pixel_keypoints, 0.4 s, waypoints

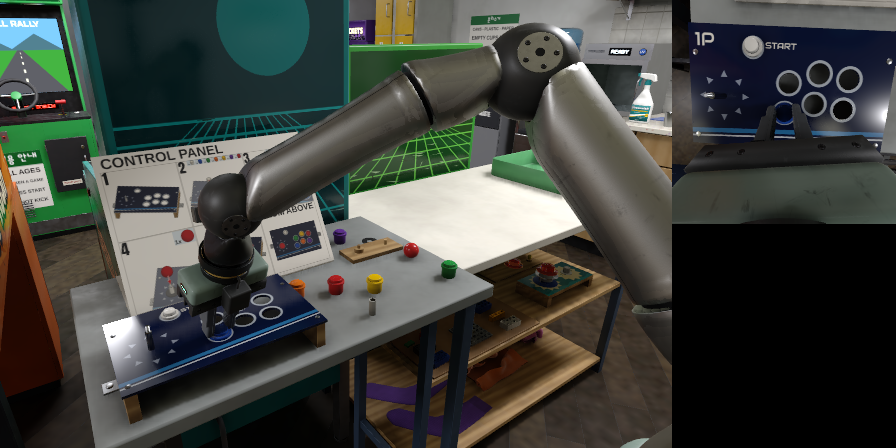R -174 147 660, -23 75 62, 76 -26 60, 23. Base. Camera 456, -1 -92 -38

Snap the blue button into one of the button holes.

R389559499376648509389640488 B500500500
